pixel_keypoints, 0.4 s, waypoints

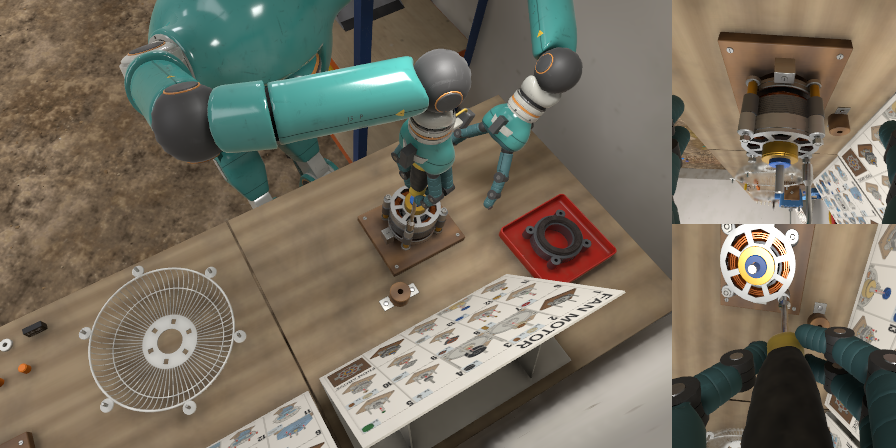R 131 -59 793, 3 47 88, 63 67 -38, 15, tips 0 -17 145, 12 15 146, -12 16 146. L 249 -99 946, -48 64 60, 49 76 -43, 126, tips 0 75 146, 12 -74 147, -12 -74 147. Base. Camera 930, -3 -47 -88

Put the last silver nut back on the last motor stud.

R591375498574444490588442507t500518492i500485494m500486494 L671349499652463500606382500t500501500i500501500m500501500 B500500500
